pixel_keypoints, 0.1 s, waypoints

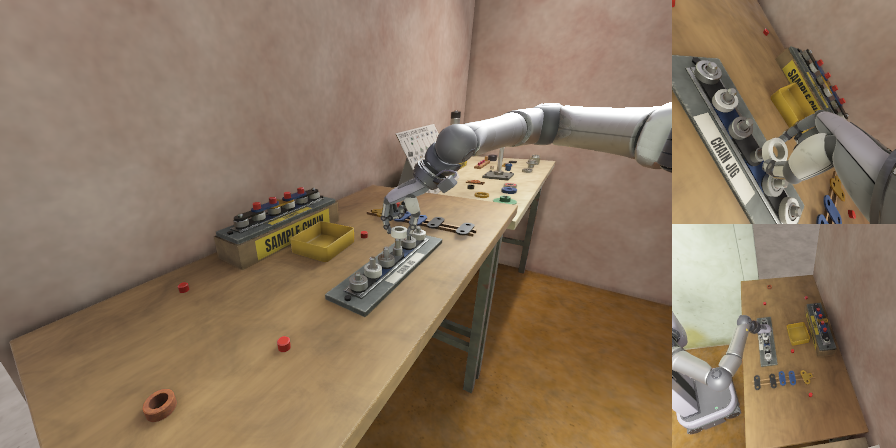R 134 12 643, 6 92 38, -91 -10 40, 17, tips 13 18 104, 13 59 105, 6 38 53, -9 35 48. Base. Camera 340, -6 -93 -38

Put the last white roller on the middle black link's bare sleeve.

R561428503565512507555510498t501514497i502486497m500500500r500500500 B500500500
